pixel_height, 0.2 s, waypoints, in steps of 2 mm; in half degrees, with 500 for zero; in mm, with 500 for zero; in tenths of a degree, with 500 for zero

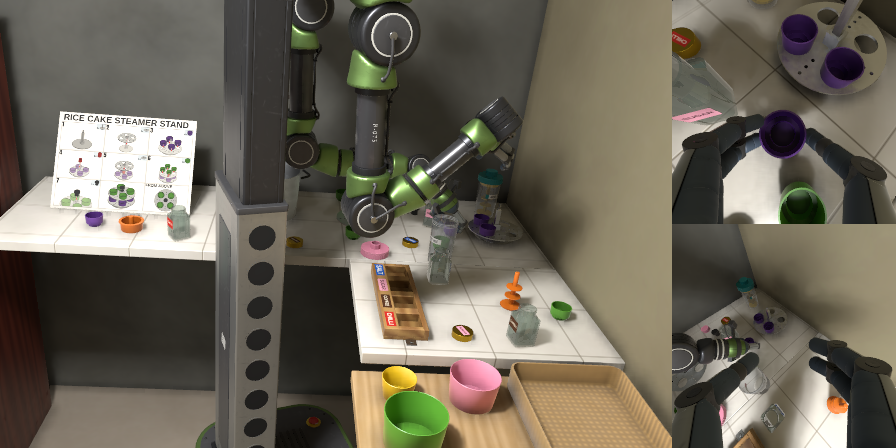R 428 462 1494, 47 64 61, 79 0 -61, 54, tips 0 -36 145, 12 35 147, -12 35 147. L 415 759 1737, 39 84 38, 67 2 -74, 42, tips 0 29 145, 12 -30 146, -12 -30 146. Base. Camera 1708, 3 41 91, 100 -8 0

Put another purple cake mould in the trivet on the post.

R491157623499500499501t500500500i500500500m500500500 L475200512499500499485t500490498i500509498m500509498 B500500500
